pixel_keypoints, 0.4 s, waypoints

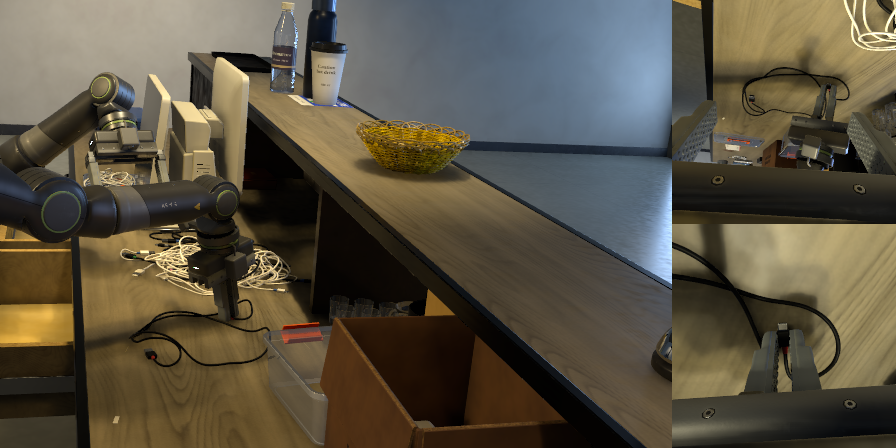R -183 148 1570, 7 91 40, 63 -35 69, 9. L -363 -52 1649, 26 91 -32, 85 -6 51, 110. Camera 600, 9 -96 -27

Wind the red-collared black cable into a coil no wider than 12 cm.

R383533499387632501395625497 L285367500
